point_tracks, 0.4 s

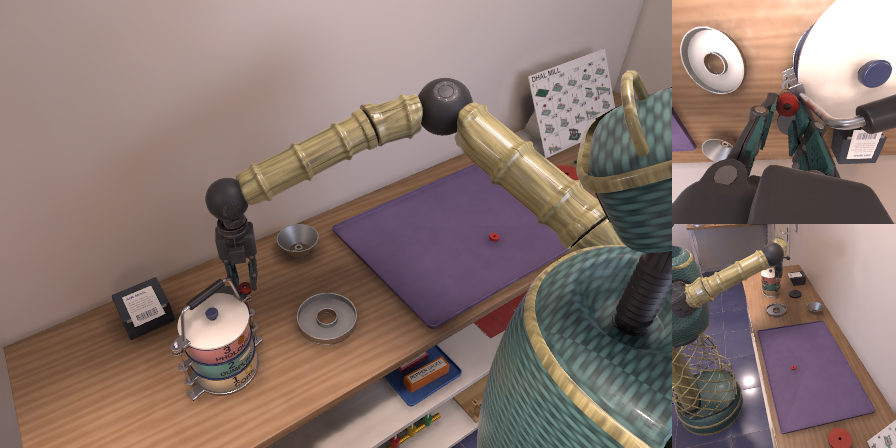R -212 127 1219, 3 77 64, -98 14 -12, 26. Base. Camera 1087, -3 -76 -65
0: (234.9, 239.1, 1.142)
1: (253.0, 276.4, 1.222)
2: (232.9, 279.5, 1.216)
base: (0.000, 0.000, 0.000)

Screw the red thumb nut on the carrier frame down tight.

0: (239.2, 239.3, 1.140)
1: (250.7, 278.9, 1.215)
2: (242.9, 277.1, 1.220)
